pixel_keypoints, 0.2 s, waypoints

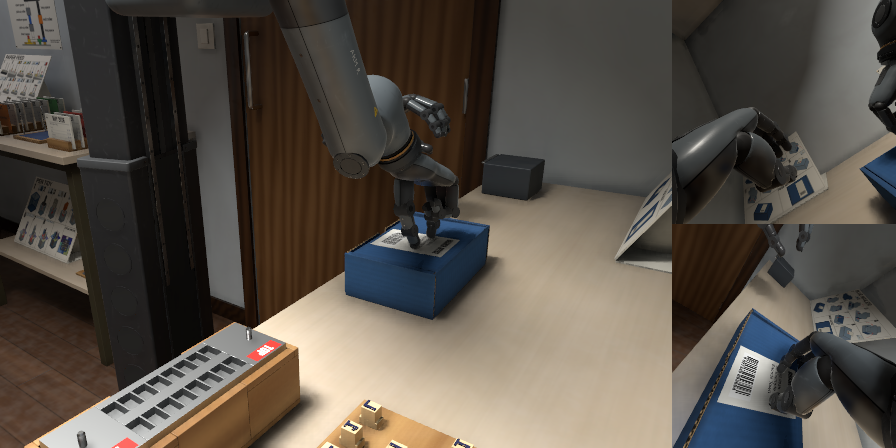R 135 14 810, 11 96 26, 76 -25 60, 18, tips 17 22 124, 26 69 125, 6 44 75, -13 40 66. L 176 -157 994, 69 67 -28, -43 69 58, 22, tips 17 -27 123, 25 -66 125, 6 -66 125, -14 -66 121. Base. Camera 376, -1 -94 -34

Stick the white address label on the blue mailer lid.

R582396501581518503595509499t500501500i500500500m500500499r500500500 L549314499588388501602357498t500501500i500501500m500501500r500500500
